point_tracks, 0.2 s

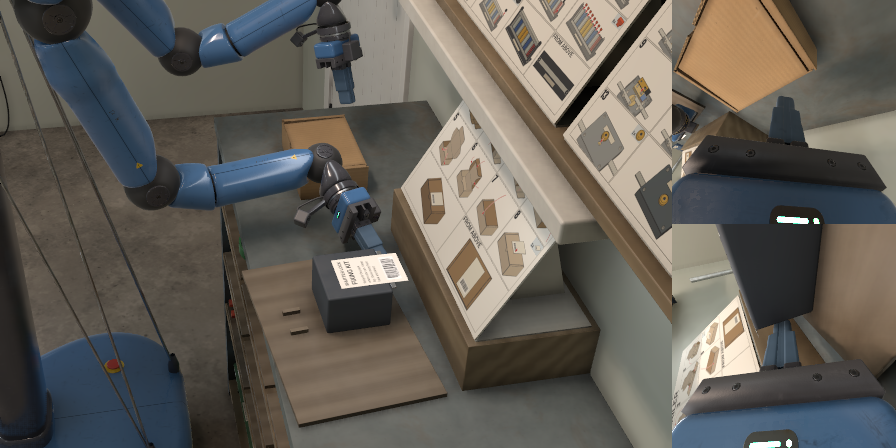R 75 59 1750, 45 77 -45, -20 58 79, 0. L 23 -261 2064, 19 93 31, 60 -36 71, 0. Base. Camera 1124, 3 -81 -59
0: (346.6, 204.6, 1.804)
1: (379.3, 253.6, 1.742)
2: (376.6, 259.9, 1.758)
10: (335.1, 39.0, 2.027)
11: (348.9, 95.3, 2.071)
12: (343.1, 97.9, 2.057)
base: (0.000, 0.000, 0.000)

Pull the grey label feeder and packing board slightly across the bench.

0: (344.0, 204.5, 1.805)
1: (375.6, 253.8, 1.742)
2: (373.0, 260.1, 1.758)
10: (334.6, 38.8, 2.026)
11: (348.5, 95.1, 2.071)
12: (342.7, 97.7, 2.056)
